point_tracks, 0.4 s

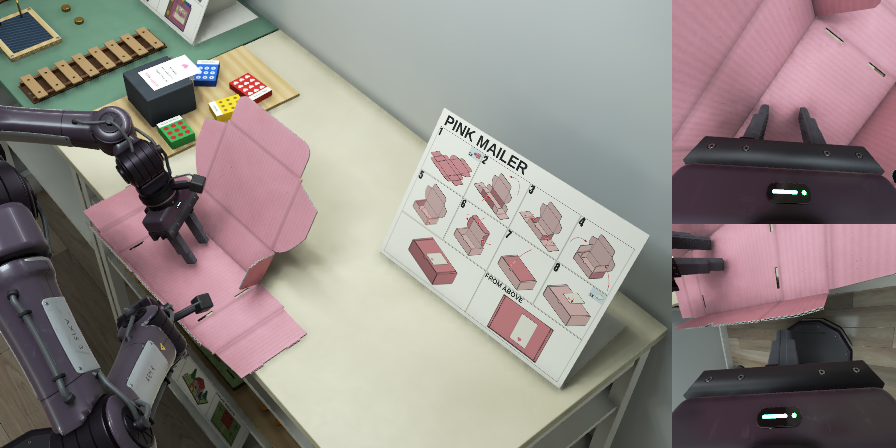R -288 193 1542, -5 21 98, 56 82 -15, 0. L -263 44 1715, 38 72 58, -32 69 -65, 43. Base. Camera 2090, 0 -69 -73
0: (153.6, 330.6, 1.425)
1: (160.9, 332.5, 1.544)
2: (167.2, 342.5, 1.541)
10: (163.3, 199.3, 1.645)
11: (187.4, 258.6, 1.694)
12: (201.5, 234.7, 1.735)
base: (0.000, 0.000, 0.000)

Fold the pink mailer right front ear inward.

0: (188.4, 327.3, 1.424)
1: (184.6, 333.3, 1.540)
2: (191.1, 343.5, 1.537)
10: (162.8, 204.5, 1.652)
11: (185.6, 263.7, 1.701)
12: (200.0, 239.9, 1.743)
